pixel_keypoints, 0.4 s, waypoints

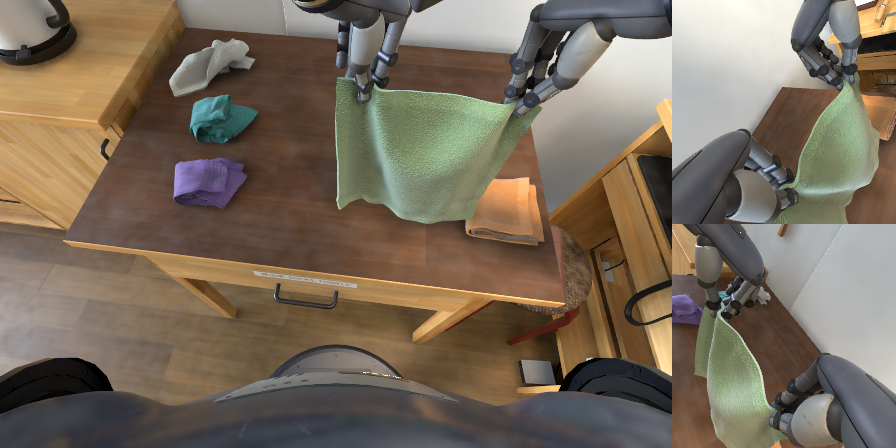R 202 -136 361, -13 52 84, -43 -80 42, 0, tips 17 41 125, 22 51 126, 6 48 125, -12 47 122, -27 49 109. L 37 -155 371, 0 47 88, -65 67 -36, 0, tips 16 -40 125, 23 -52 126, 4 -50 124, -12 -47 122, -27 -49 109. Base. Head 0 62. Camera 1347, 0 -47 -88

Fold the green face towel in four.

R772134500t503536481i496478489m499491495r500500500l500501500 L545124500t504464481i496522490m501508496r500500500l500499500 B500500500
